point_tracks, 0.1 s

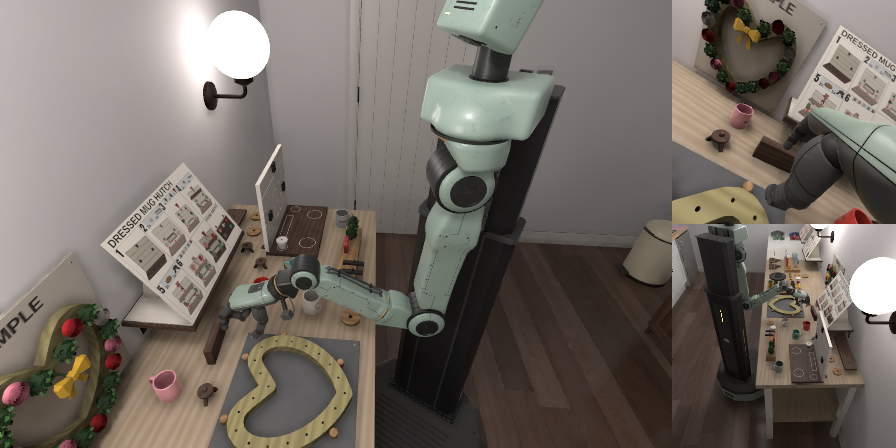R -255 284 967, -26 83 49, -96 -28 -4, 41, tips 19 16 149, 20 101 150, 7 52 89, -13 48 79. Base. Camera 896, -1 -81 -58
0: (246.7, 295.6, 0.908)
1: (251.5, 331.1, 0.968)
2: (229.5, 325.0, 0.966)
3: (0.019, 0.016, 0.149)
4: (0.020, 0.101, 0.150)
5: (0.007, 0.052, 0.089)
6: (-0.013, 0.048, 0.079)
base: (0.000, 0.000, 0.000)

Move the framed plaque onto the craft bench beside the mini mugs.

0: (246.5, 291.4, 0.924)
1: (242.9, 324.8, 0.984)
2: (225.9, 318.9, 0.977)
3: (0.019, 0.025, 0.149)
4: (0.020, 0.090, 0.150)
6: (-0.013, 0.049, 0.079)
